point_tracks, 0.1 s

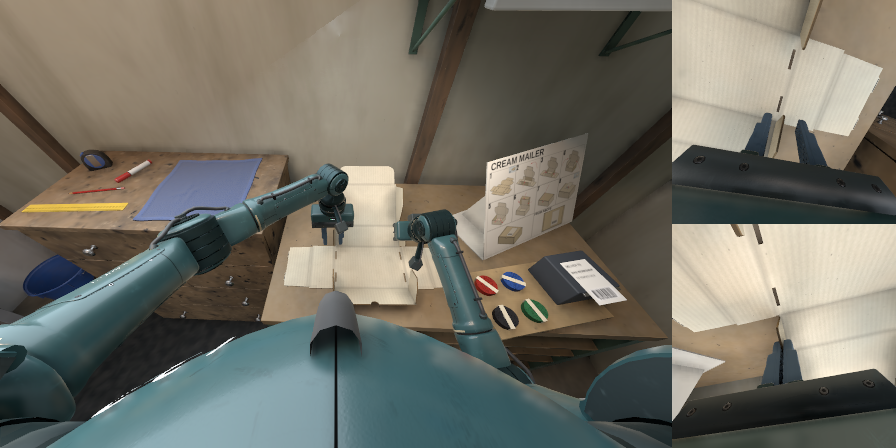R 208 33 678, -1 14 99, -100 -1 -1, 2. L -9 47 667, 0 72 69, -100 2 -2, 34. Base. Head 0 49. Camera 604, 0 -66 -75
0: (418.8, 229.5, 0.559)
1: (407.3, 234.0, 0.678)
2: (400.1, 234.0, 0.678)
10: (331.4, 207.9, 0.584)
11: (322.9, 239.1, 0.667)
12: (341.0, 238.6, 0.668)
base: (0.000, 0.000, 0.000)
head: (0.000, 0.850)

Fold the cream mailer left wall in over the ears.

0: (418.8, 229.8, 0.559)
1: (407.1, 234.0, 0.678)
2: (400.3, 234.0, 0.678)
10: (331.2, 199.9, 0.602)
11: (323.0, 230.3, 0.688)
12: (340.5, 229.8, 0.689)
